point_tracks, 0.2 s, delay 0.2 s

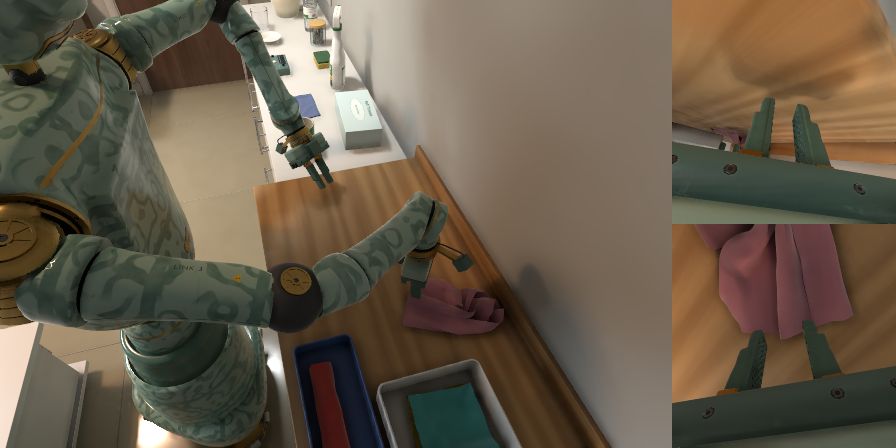R 179 130 819, 13 68 72, -38 71 -59, 37. L -30 -116 1043, 49 83 28, 68 -56 48, 20. Base. Camera 767, -1 -64 -77
0: (419.8, 248.2, 0.732)
1: (421.4, 272.9, 0.836)
2: (414.7, 294.1, 0.802)
10: (301.4, 141.7, 1.009)
11: (328.9, 176.8, 1.052)
12: (318.8, 184.3, 1.033)
base: (0.000, 0.000, 0.000)

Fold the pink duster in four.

0: (419.0, 250.2, 0.736)
1: (420.6, 274.4, 0.840)
2: (414.1, 295.7, 0.807)
10: (301.4, 141.7, 1.009)
11: (328.9, 176.9, 1.052)
12: (318.8, 184.3, 1.033)
